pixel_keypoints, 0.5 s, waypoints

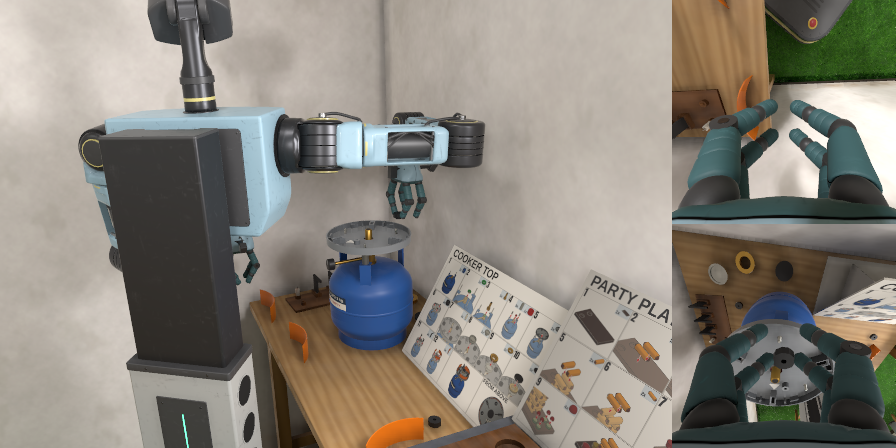R 179 -34 1475, -1 96 29, 45 26 -85, 32, tips 19 -24 131, 19 24 131, -19 18 130, -19 -19 131. L -264 148 1592, 5 95 30, -94 15 -30, 12, tips 18 14 131, 19 -14 131, -19 -14 131, -19 14 131. Base. Camera 1466, -5 -95 -31

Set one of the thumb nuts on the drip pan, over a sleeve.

R567413502560477505570486499t500500500i500500500m500491497r500510497 L401517500402579501410576499i500500500m500501500r500500500 B501500500
